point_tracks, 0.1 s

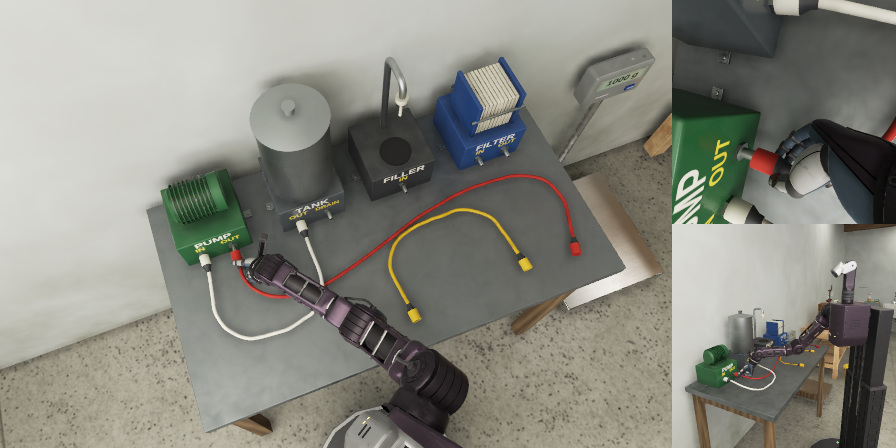R -263 107 1538, -87 -7 49, 46 20 86, 16, tips 12 26 105, 20 57 106, 5 52 105, -9 36 47, -18 35 43. Base. Camera 1488, -3 -41 -91
0: (274.3, 267.0, 1.480)
1: (233.9, 261.4, 1.522)
2: (242.1, 263.3, 1.553)
3: (0.012, 0.026, 0.105)
4: (0.020, 0.057, 0.106)
5: (0.005, 0.052, 0.105)
6: (-0.009, 0.036, 0.047)
7: (-0.018, 0.035, 0.043)
base: (0.000, 0.000, 0.000)

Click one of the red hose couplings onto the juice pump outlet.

0: (273.3, 265.1, 1.482)
1: (234.8, 259.9, 1.531)
2: (239.5, 261.0, 1.549)
3: (0.015, 0.048, 0.096)
4: (0.018, 0.044, 0.102)
5: (0.005, 0.042, 0.101)
7: (-0.018, 0.034, 0.043)
